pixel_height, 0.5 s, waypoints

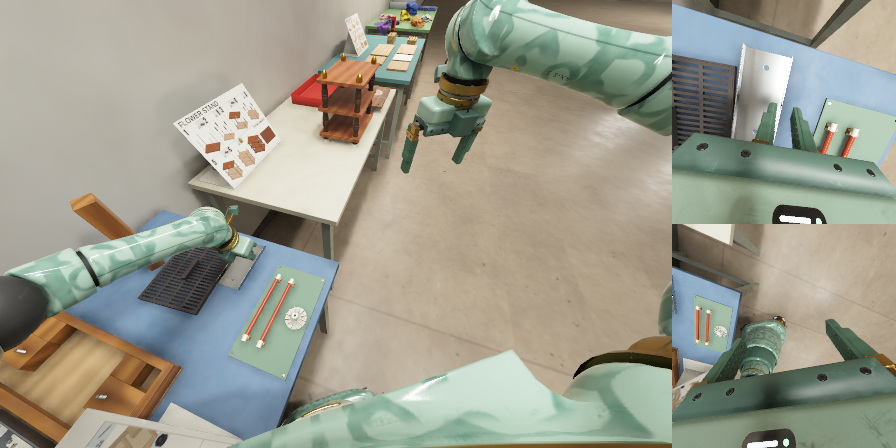R 199 270 397, 0 100 0, 97 0 26, 110. L -272 590 371, 8 97 25, 96 0 -29, 20. Base. Head -15 50. Camera 662, 0 77 64, 100 0 0

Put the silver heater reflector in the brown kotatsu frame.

R432160391 L247256061500500500500 B500500500
